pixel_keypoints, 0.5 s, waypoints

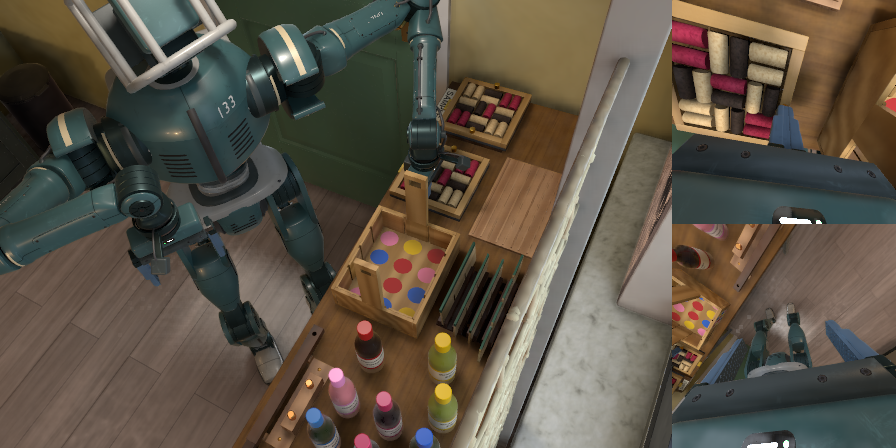R -257 68 1050, 13 55 82, -90 42 -13, 110. L 209 -74 1426, 13 53 84, -49 77 -41, 0. Base. Camera 1221, -13 -55 -82

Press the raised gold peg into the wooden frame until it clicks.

L587411508585462507590450509 B500500500
